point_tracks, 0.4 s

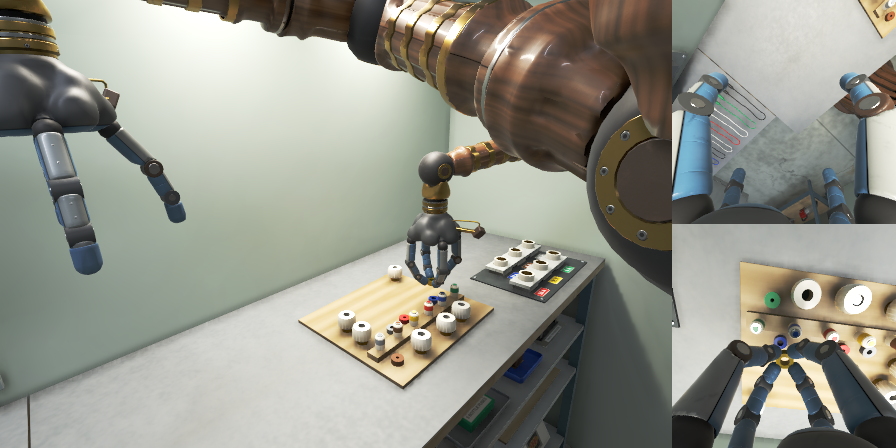R 252 139 911, 6 95 30, -99 8 -7, 21, tips 0 -19 178, 20 0 179, 1 22 179, -20 0 178. L -296 8 397, 6 95 29, 76 -23 61, 195, tips 0 110 179, 110 0 179, 0 -110 179, -110 0 179. Base. Camera 501, -5 -95 -30
0: (433.1, 233.1, 0.875)
1: (439.5, 276.0, 0.912)
2: (424.2, 277.4, 0.910)
3: (0.000, -0.019, 0.178)
4: (0.020, 0.000, 0.179)
5: (0.001, 0.022, 0.179)
6: (-0.020, 0.000, 0.178)
10: (41.6, 120.1, 0.362)
11: (172.6, 210.3, 0.463)
12: (-64.3, 258.2, 0.332)
13: (0.000, 0.110, 0.179)
14: (0.110, 0.000, 0.179)
15: (0.000, -0.110, 0.179)
16: (-0.110, 0.000, 0.179)
base: (0.000, 0.000, 0.000)

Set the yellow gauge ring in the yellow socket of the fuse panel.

0: (471.6, 225.0, 0.916)
1: (474.0, 266.7, 0.951)
2: (464.6, 267.5, 0.951)
3: (0.000, -0.008, 0.173)
4: (0.004, 0.000, 0.170)
5: (0.000, 0.004, 0.170)
6: (-0.006, 0.001, 0.171)
10: (42.6, 119.5, 0.362)
11: (173.3, 209.9, 0.463)
12: (-63.3, 257.5, 0.332)
